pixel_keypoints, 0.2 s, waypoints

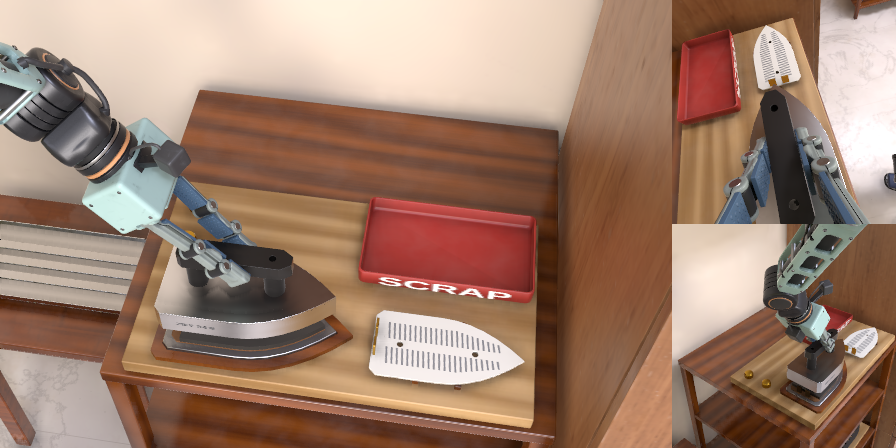R -114 37 1025, 60 56 57, -15 78 -61, 27. Base. Camera 1751, 1 -62 -79

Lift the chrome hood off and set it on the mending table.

R311348431397439432390474439 B499500500
